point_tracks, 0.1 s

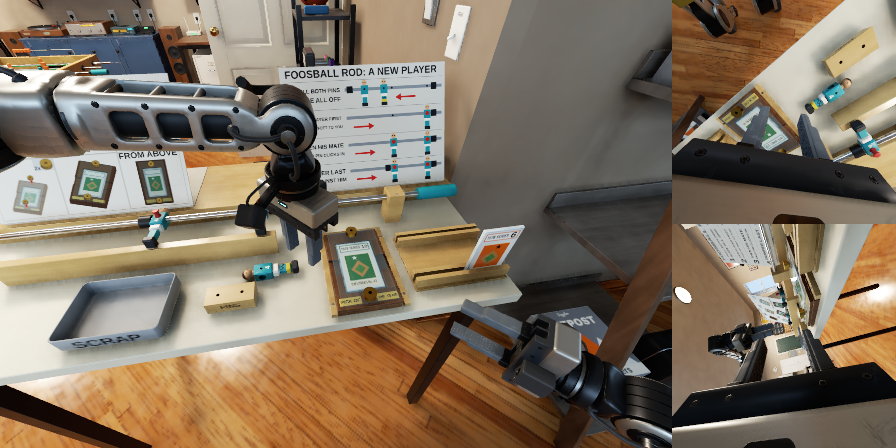R 197 147 413, -82 -36 46, 1 78 62, 50. L -53 41 437, 0 74 67, -75 -44 49, 40. Base. Head 7 42. Camera 469, 0 -74 -67
0: (557.6, 366.5, 0.359)
1: (471.0, 305.9, 0.392)
2: (457.7, 331.7, 0.435)
10: (294.3, 186.5, 0.356)
11: (289.6, 239.3, 0.452)
12: (315.6, 257.5, 0.423)
base: (0.000, 0.000, 0.000)
head: (0.131, 0.738)

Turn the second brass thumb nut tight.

0: (557.7, 366.6, 0.359)
1: (471.1, 306.0, 0.392)
2: (457.7, 331.8, 0.435)
10: (288.1, 183.6, 0.355)
11: (284.3, 237.3, 0.451)
12: (310.0, 255.5, 0.421)
